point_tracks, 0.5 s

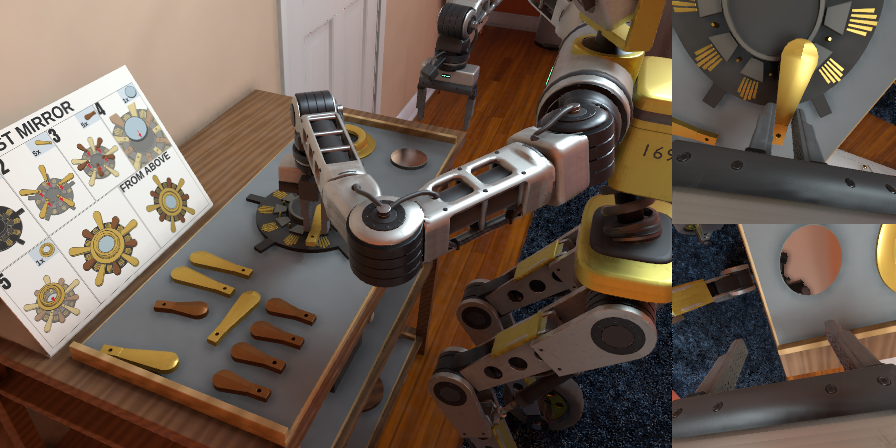R 229 -225 1266, -1 80 61, -91 -26 33, 90. L -33 0 1010, 0 80 60, 97 13 -18, 20. Base. Camera 1457, 1 -80 -60
0: (449.4, 64.2, 1.194)
1: (467.5, 123.2, 1.248)
2: (417.8, 112.8, 1.284)
10: (314.2, 162.4, 0.938)
11: (327.0, 224.7, 1.006)
12: (304.4, 221.6, 1.013)
base: (0.000, 0.000, 0.000)

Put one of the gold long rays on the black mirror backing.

0: (449.3, 64.2, 1.194)
1: (467.5, 123.2, 1.248)
2: (417.7, 112.8, 1.285)
10: (317.0, 120.4, 1.053)
11: (323.2, 177.8, 1.124)
12: (312.6, 176.9, 1.126)
